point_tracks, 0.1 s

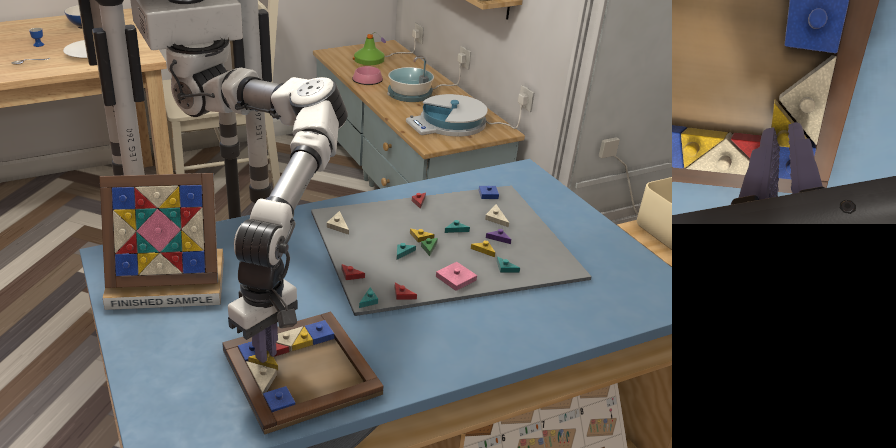R -120 216 1299, -1 84 55, -71 38 -59, 11. Base. Camera 936, 1 -84 -54
0: (261.6, 294.7, 1.233)
1: (271.6, 345.6, 1.308)
2: (257.8, 354.3, 1.290)
base: (0.000, 0.000, 0.000)

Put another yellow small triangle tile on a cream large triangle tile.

0: (259.1, 297.7, 1.236)
1: (266.8, 349.8, 1.308)
2: (257.9, 355.5, 1.296)
